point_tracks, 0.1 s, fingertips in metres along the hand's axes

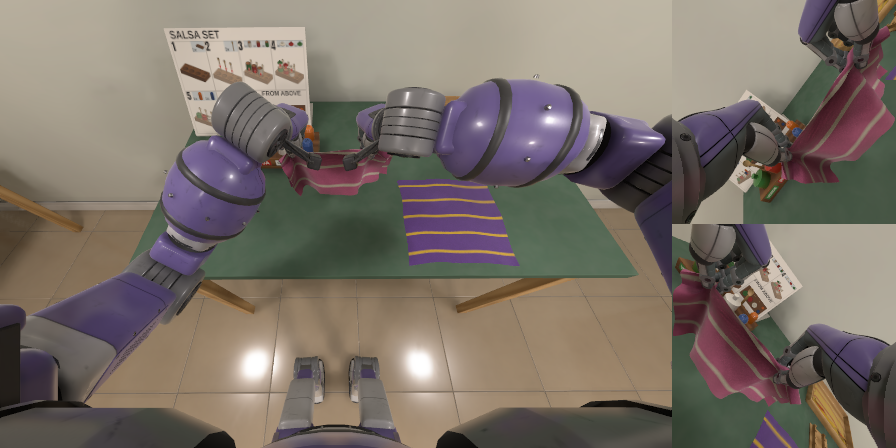R 79 -161 493, 17 26 95, -29 -91 30, 0, tips 19 41 125, 28 51 126, 9 51 128, -13 47 122. L -93 -161 491, -18 26 95, -28 91 -30, 0, tips 14 -42 125, 21 -53 126, 4 -50 125, -12 -47 121. Base. Head 0 60. Camera 552, 0 -50 -87
0: (369.5, 109.6, 0.379)
1: (372.3, 153.7, 0.490)
2: (369.2, 146.3, 0.496)
3 thumb: (0.019, 0.041, 0.125)
4 index: (0.028, 0.051, 0.126)
5 middle: (0.009, 0.051, 0.128)
6 ring: (-0.013, 0.047, 0.122)
10: (292.7, 109.0, 0.377)
11: (291.0, 153.4, 0.488)
12: (294.1, 146.0, 0.494)
13 thumb: (0.014, -0.042, 0.125)
14 index: (0.021, -0.053, 0.126)
15 middle: (0.004, -0.050, 0.125)
16 ring: (-0.012, -0.047, 0.121)
base: (0.000, 0.000, 0.000)
head: (0.000, 1.048)

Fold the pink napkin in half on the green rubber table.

0: (368.1, 112.8, 0.395)
1: (371.2, 154.7, 0.506)
2: (368.1, 147.5, 0.513)
3 thumb: (0.018, 0.072, 0.111)
4 index: (0.019, 0.036, 0.119)
5 middle: (0.005, 0.039, 0.121)
10: (294.2, 110.3, 0.391)
11: (292.3, 153.2, 0.501)
12: (295.3, 145.8, 0.508)
13 thumb: (0.019, -0.071, 0.110)
14 index: (0.019, -0.031, 0.116)
15 middle: (0.005, -0.041, 0.121)
16 ring: (-0.012, -0.046, 0.121)
